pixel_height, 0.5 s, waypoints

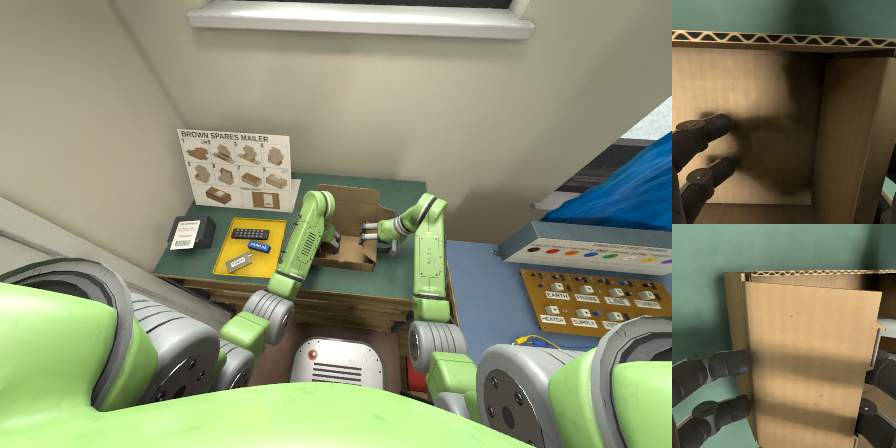R 120 682 361, -46 88 10, -88 -47 9, 42, tips 18 -27 129, 18 31 130, -18 31 130, -18 -31 131. L -51 750 385, -1 100 0, -99 -1 12, 75, tips 18 45 146, 18 -46 146, -18 -46 146, -18 46 147. Base. Head 6 57. Camera 768, 0 84 54, 100 0 0

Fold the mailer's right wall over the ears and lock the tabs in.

R391242099488500509538t500474520i500513516m500514516r500487515 L321247008500500504505t500500500i500495501m500495501r500500500 B500500500 E500500
